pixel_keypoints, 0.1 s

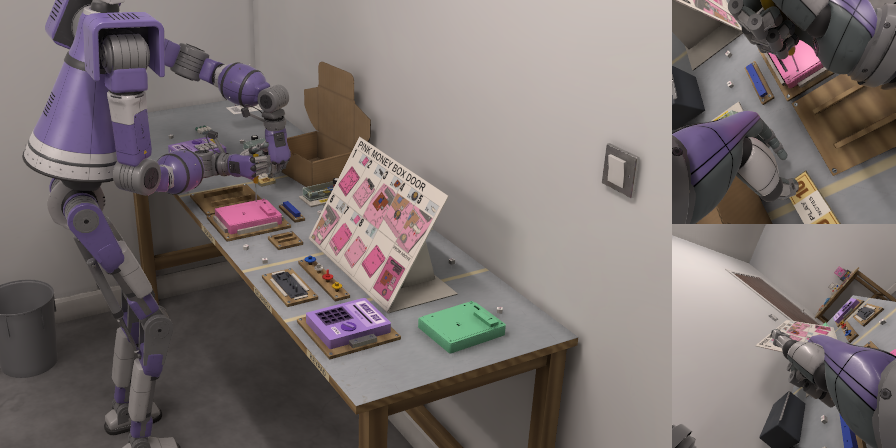R -161 -183 2591, 96 -16 24, 28 30 -91, 0, tips 68 94 80, 23 44 59, 6 42 50, -12 41 47. L -201 -163 2748, -29 52 80, -43 -82 38, 18, tips 15 -24 124, 15 -70 125, 7 -43 74, -10 -40 66. Base. Camera 1122, 0 -90 -44

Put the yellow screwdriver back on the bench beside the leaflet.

R398407498440395497441397497t497502500i501504498m500504502r500503500 L441380500428406501435425499t500500500i500501500m500500500r500500499 B500500500
